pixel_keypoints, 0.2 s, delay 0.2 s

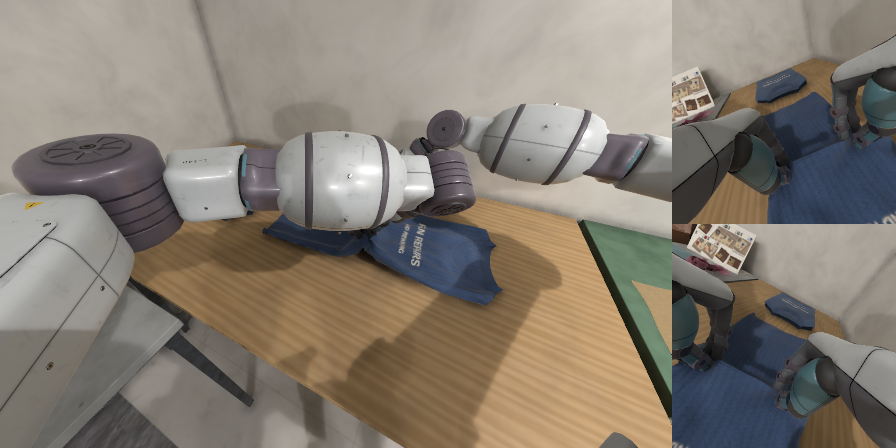R 126 -69 673, -11 80 59, -92 -31 25, 1, tips 23 45 154, 34 64 155, 5 67 154. L 76 17 577, 2 58 81, 92 30 -24, 1, tips 20 -47 153, 25 -68 155, 6 -69 153. Base. Head -25 42. Camera 471, 0 -74 -67

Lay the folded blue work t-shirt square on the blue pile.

R541383470534446476530444473t502532487i495482491m501491496 L521434466520488474516485471t505473489i504521491m501506498 B500500500 E501500
